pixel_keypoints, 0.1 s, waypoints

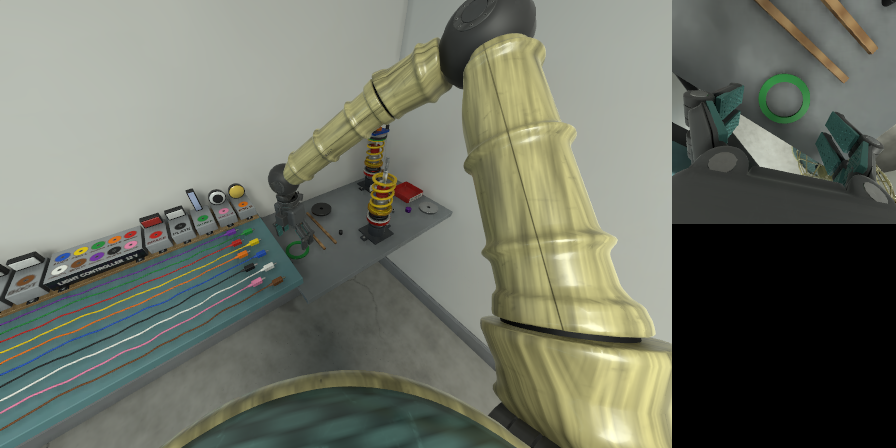R -142 47 775, 0 73 68, 83 38 -41, 100. Base. Camera 1342, 0 -74 -67

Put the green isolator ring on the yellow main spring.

R453481505 B500500500
